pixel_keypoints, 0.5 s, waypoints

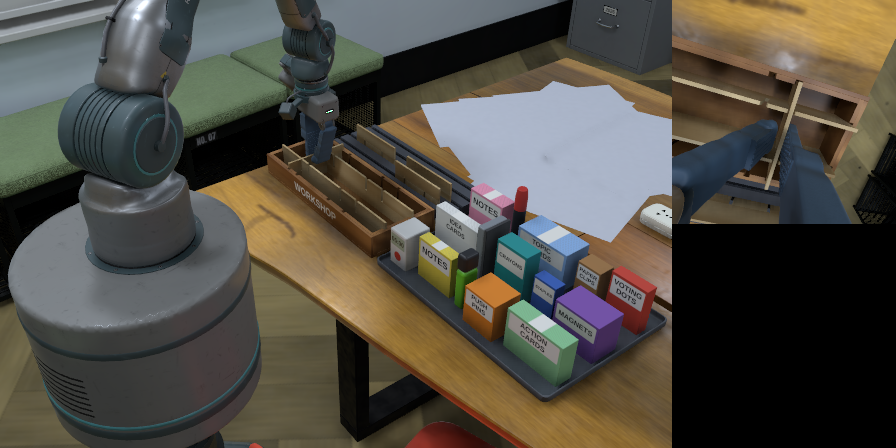R -42 -137 1483, 3 81 59, -56 -47 68, 10. Base. Camera 1556, -3 -81 -58

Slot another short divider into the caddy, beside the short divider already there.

R480268476486357477480348478 B500500500
